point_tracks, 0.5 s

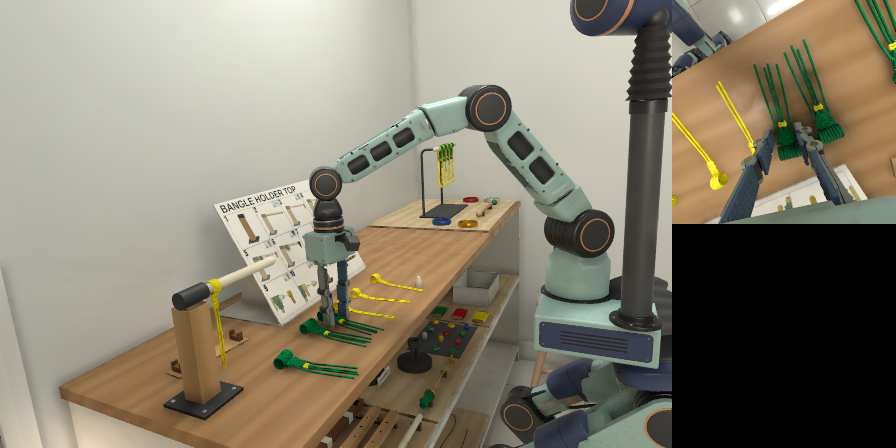R 0 189 1032, 8 98 21, -65 21 -73, 36. Base. Camera 423, -8 -97 -21
0: (330.5, 257.3, 1.007)
1: (343.4, 306.3, 1.052)
2: (326.4, 315.2, 1.011)
base: (0.000, 0.000, 0.000)

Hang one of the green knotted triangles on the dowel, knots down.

0: (330.7, 255.5, 1.006)
1: (338.0, 307.4, 1.038)
2: (331.7, 310.6, 1.023)
